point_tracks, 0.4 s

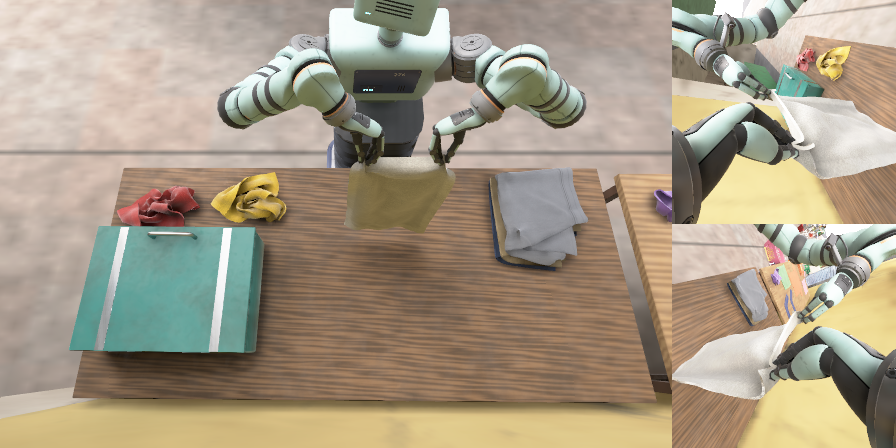R 60 -137 753, 1 67 75, 100 3 -4, 0, tips 12 33 106, 18 45 106, 5 46 107. L 221 -137 751, 0 72 69, 100 -2 2, 0, tips 13 -30 105, 18 -42 105, 4 -44 106. Base. Camera 1135, -1 -33 -94
0: (367.4, 104.3, 0.663)
1: (359.0, 156.8, 0.753)
2: (368.8, 157.0, 0.753)
3: (0.012, 0.033, 0.106)
4: (0.018, 0.045, 0.106)
5: (0.005, 0.046, 0.107)
10: (455.0, 101.8, 0.668)
11: (446.7, 156.8, 0.751)
12: (437.0, 157.0, 0.751)
13: (0.013, -0.030, 0.105)
14: (0.018, -0.042, 0.105)
15: (0.004, -0.044, 0.106)
base: (0.000, 0.000, 0.000)

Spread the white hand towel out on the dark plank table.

0: (365.9, 85.8, 0.685)
1: (358.0, 135.3, 0.783)
2: (367.3, 135.5, 0.782)
3: (0.018, 0.073, 0.084)
4: (0.016, 0.021, 0.093)
5: (0.004, 0.030, 0.098)
10: (450.7, 82.2, 0.689)
11: (442.2, 134.8, 0.781)
12: (432.9, 135.0, 0.780)
13: (0.017, -0.067, 0.084)
14: (0.015, -0.020, 0.093)
15: (0.004, -0.030, 0.098)
